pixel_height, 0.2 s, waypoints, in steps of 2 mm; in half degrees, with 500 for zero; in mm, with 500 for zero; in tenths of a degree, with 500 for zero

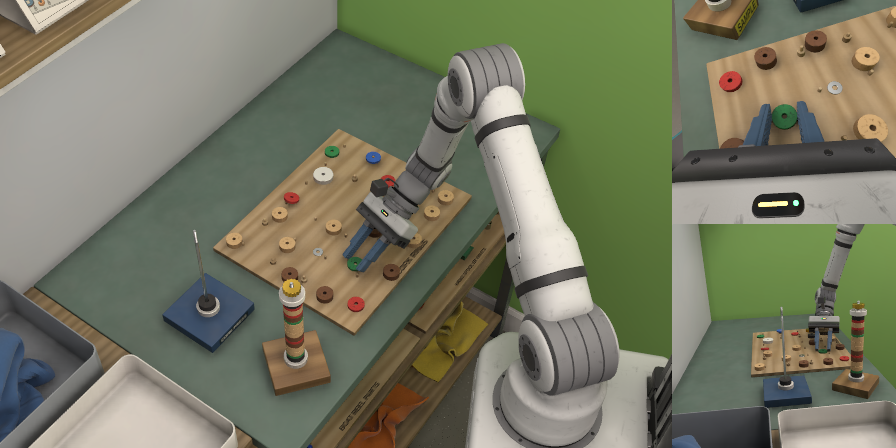R 42 1346 1074, -60 65 -47, -62 -1 78, 31. Base. Camera 2175, 0 76 65, 100 0 0

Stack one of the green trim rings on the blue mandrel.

R355256418500500500470
